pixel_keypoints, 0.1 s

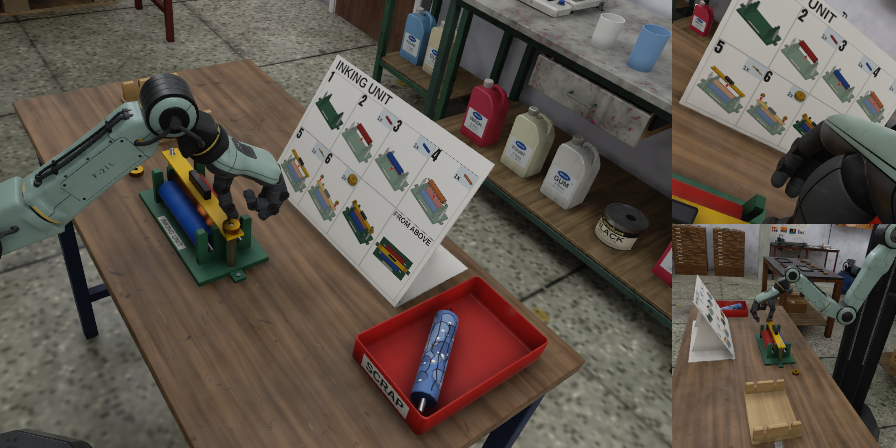R -154 -25 1011, -13 74 66, 92 -17 37, 31, tips 20 31 149, 31 81 150, 9 82 149, -14 48 80. Camera 776, 12 -75 -66

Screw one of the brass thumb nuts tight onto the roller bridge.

R420399495406487496431481494t499502500i500500500m500500500r500500500
